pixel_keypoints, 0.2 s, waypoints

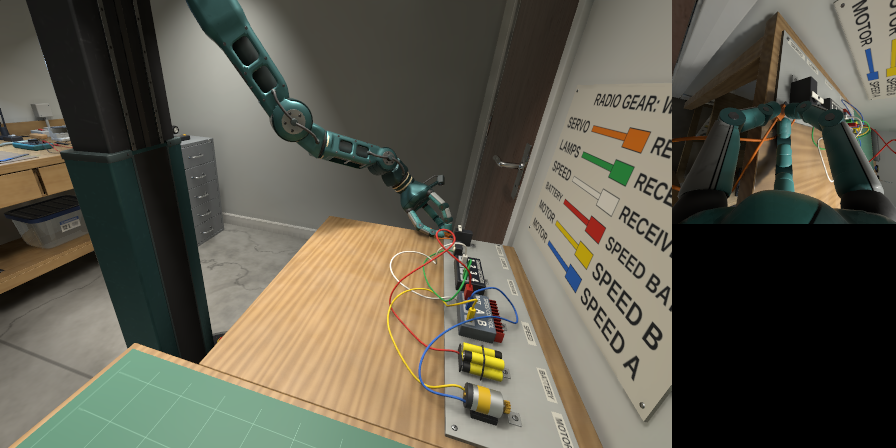R 280 14 785, 53 75 -38, -49 -9 -87, 9, tips 0 -13 152, 9 5 151, -13 7 153. Base. Camera 353, 5 -91 -42

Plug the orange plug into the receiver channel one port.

R577458501606508497605508506t500512494i487493492m516491491 B500500499
